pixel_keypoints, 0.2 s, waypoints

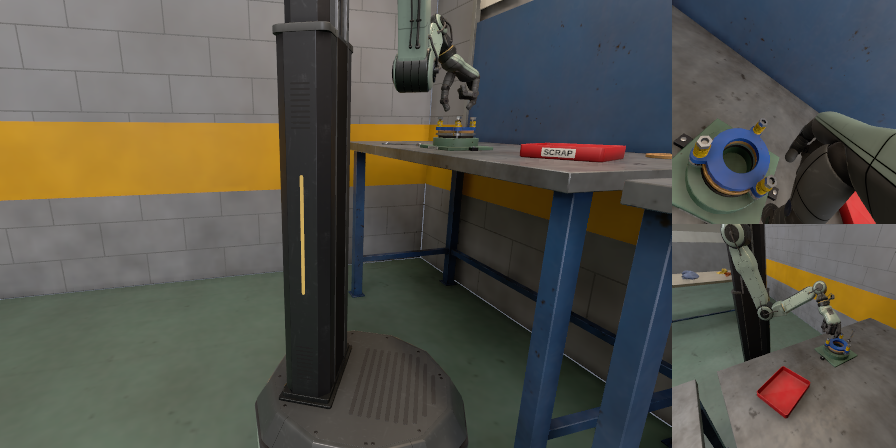R 419 -399 1276, -1 97 26, 98 -5 21, 40, tips 20 14 145, 20 95 141, 8 52 89, -13 48 79. Base. Camera 942, 1 -97 -26

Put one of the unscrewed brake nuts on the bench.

R625272502615328504629329500t502509483i502492489m500500500r500500499 B500500501
